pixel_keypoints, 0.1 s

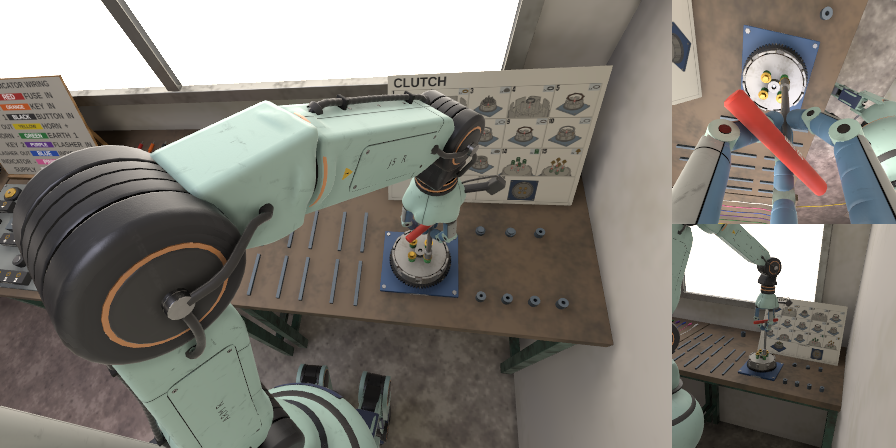R 169 7 650, 17 47 87, -45 82 -35, 5, tips 0 -9 146, 10 5 146, -9 5 146. Base. Camera 810, -18 -47 -87

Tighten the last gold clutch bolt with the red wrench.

R597447490595496490590508494t500509495i488493493m513493493 B500500500
